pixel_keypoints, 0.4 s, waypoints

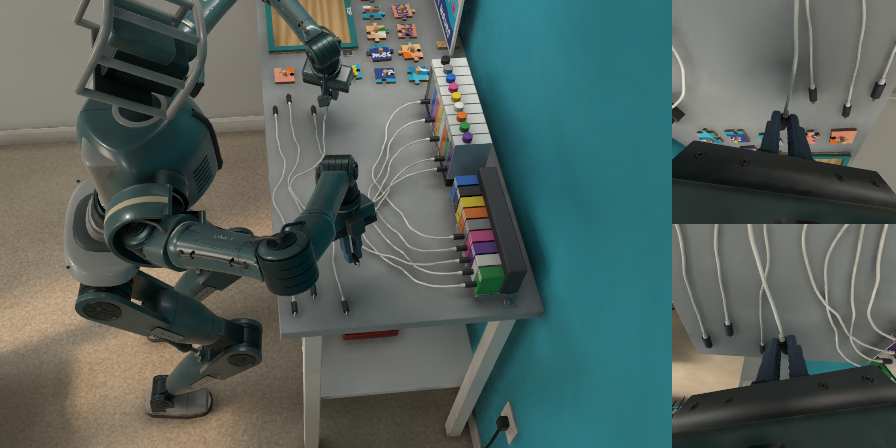R 35 63 1524, 14 78 60, 86 -40 32, 11. L -12 -318 1793, 8 28 96, -95 -26 15, 11. Base. Camera 1348, 3 -58 -81

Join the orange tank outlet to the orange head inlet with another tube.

R536459512546525516551516516 L518298480524333479530340477 B500500500
